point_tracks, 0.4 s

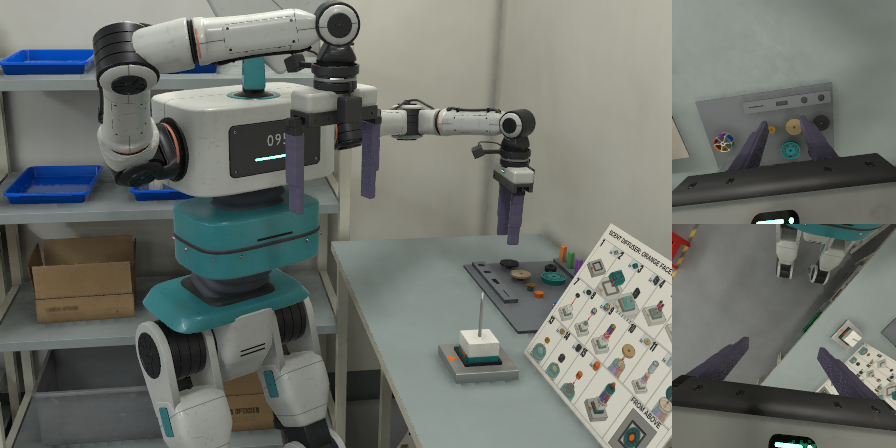R -4 -41 1228, -1 95 32, 78 -19 60, 128. L 396 24 1856, -2 95 31, -15 -31 94, 58. Base. Camera 1514, 1 -95 -31
0: (333.7, 118.4, 1.190)
1: (293.2, 204.5, 1.184)
2: (369.2, 188.4, 1.272)
10: (511.2, 183.3, 1.819)
11: (500.8, 228.2, 1.893)
12: (512.8, 239.1, 1.819)
base: (0.000, 0.000, 0.000)

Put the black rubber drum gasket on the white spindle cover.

10: (514.3, 190.4, 1.918)
11: (504.5, 232.6, 1.993)
12: (516.0, 243.3, 1.920)
